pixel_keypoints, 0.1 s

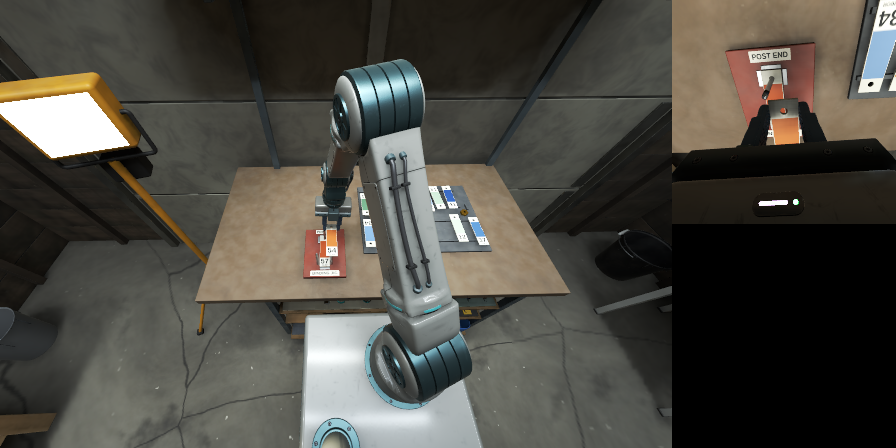R -15 7 829, -7 64 76, 100 2 7, 35. Base. Camera 794, 0 -59 -81

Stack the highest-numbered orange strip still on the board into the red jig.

R490467498482504498495505498 B500500500
